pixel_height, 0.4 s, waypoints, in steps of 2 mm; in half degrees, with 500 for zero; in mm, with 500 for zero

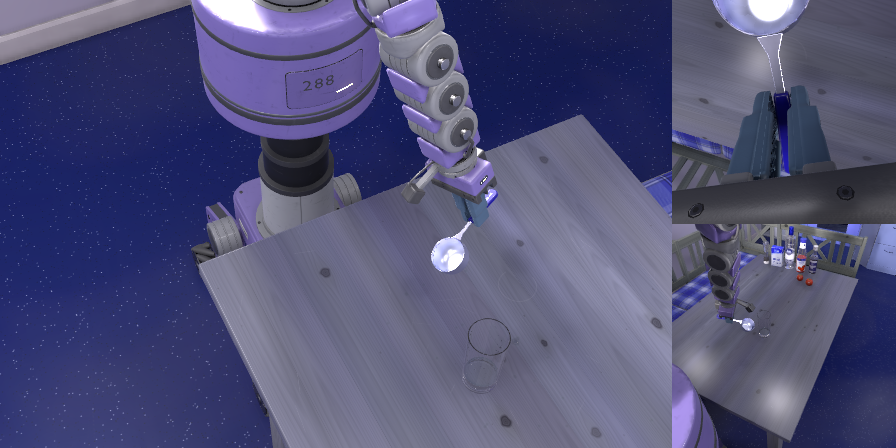R 222 1301 984, 32 94 -8, -69 29 67, 13. Camera 2260, 0 80 60, 100 0 0

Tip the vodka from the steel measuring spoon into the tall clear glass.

R457203454488501535487
